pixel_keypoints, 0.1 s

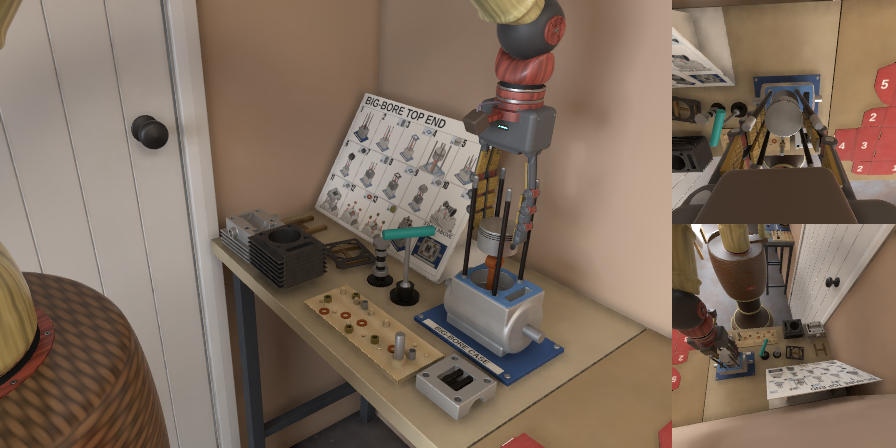R 246 -4 830, 0 90 45, 58 36 -73, 59. Base. Camera 562, 0 -90 -44

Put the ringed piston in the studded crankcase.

R674383501644484498682511504
